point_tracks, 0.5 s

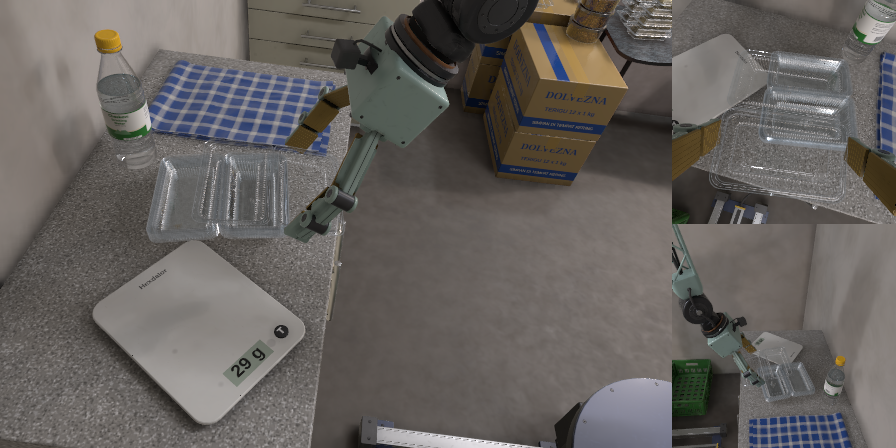R -56 -52 707, -61 56 56, -6 -74 67, 164. Camera 575, 9 -67 -73
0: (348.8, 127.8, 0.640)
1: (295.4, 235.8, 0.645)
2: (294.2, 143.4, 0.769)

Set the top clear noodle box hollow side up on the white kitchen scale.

0: (299.3, 188.2, 0.552)
1: (237.3, 309.3, 0.564)
2: (257.7, 194.6, 0.688)
